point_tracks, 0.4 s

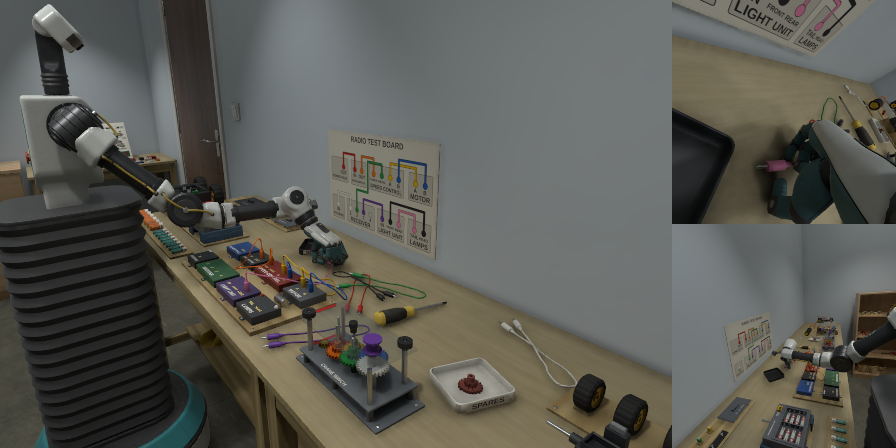R -22 128 1341, -1 98 21, 94 8 -34, 15, tips 17 26 107, 17 68 108, 6 43 75, -10 41 65, -22 40 59. Base. Camera 533, -3 -95 -31
0: (327.9, 226.7, 1.316)
1: (322.2, 265.3, 1.347)
2: (333.3, 266.6, 1.335)
3: (0.017, 0.026, 0.107)
4: (0.017, 0.068, 0.108)
5: (0.006, 0.043, 0.075)
6: (-0.010, 0.041, 0.065)
7: (-0.022, 0.040, 0.059)
base: (0.000, 0.000, 0.000)

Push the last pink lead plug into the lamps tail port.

0: (327.7, 224.1, 1.314)
1: (322.6, 262.9, 1.345)
2: (332.5, 264.1, 1.334)
3: (0.017, 0.029, 0.106)
4: (0.017, 0.065, 0.107)
6: (-0.010, 0.041, 0.066)
7: (-0.021, 0.039, 0.060)
